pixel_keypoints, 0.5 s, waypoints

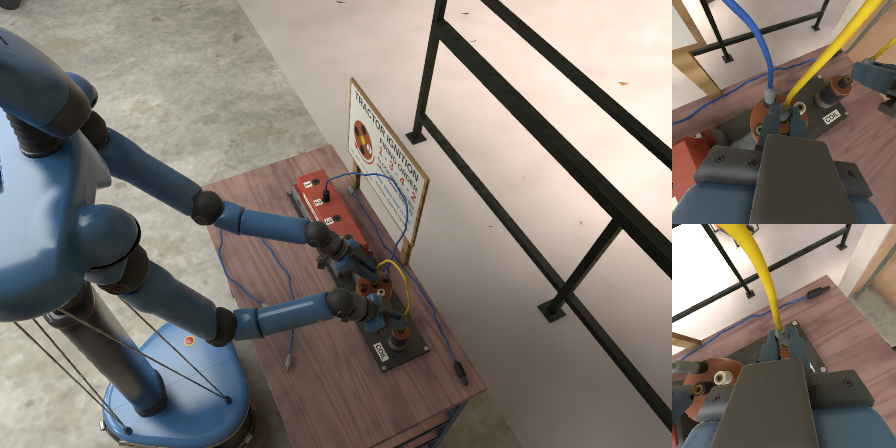R 180 274 1473, 76 32 56, 9 81 -59, 16. L 111 150 1564, 74 54 40, -25 77 -59, 16. Base. Camera 2319, 1 -59 -81

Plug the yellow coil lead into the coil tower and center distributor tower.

R532633510562643507563652513 L508547508536582512536574506 B500500500
